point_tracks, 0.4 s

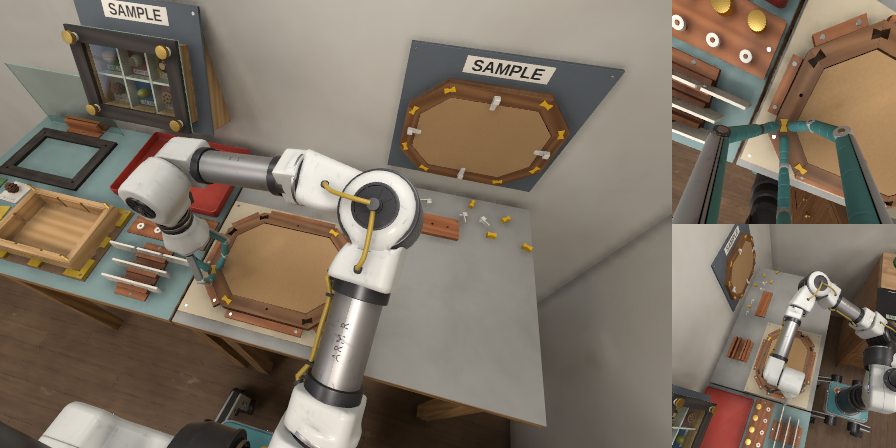R -287 106 757, -1 54 84, 94 28 -17, 16, tips 0 -15 199, 12 7 199, -12 7 198. Base. Camera 1583, 1 -55 -84
0: (192.8, 243.5, 0.656)
1: (204.4, 266.6, 0.760)
2: (218.1, 271.4, 0.754)
3: (0.000, -0.015, 0.199)
4: (0.012, 0.007, 0.199)
5: (-0.012, 0.007, 0.198)
base: (0.000, 0.000, 0.000)

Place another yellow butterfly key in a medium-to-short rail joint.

0: (192.2, 242.0, 0.651)
1: (201.6, 264.6, 0.756)
2: (220.2, 271.1, 0.748)
3: (0.000, -0.020, 0.200)
4: (0.018, 0.010, 0.200)
5: (-0.018, 0.010, 0.200)
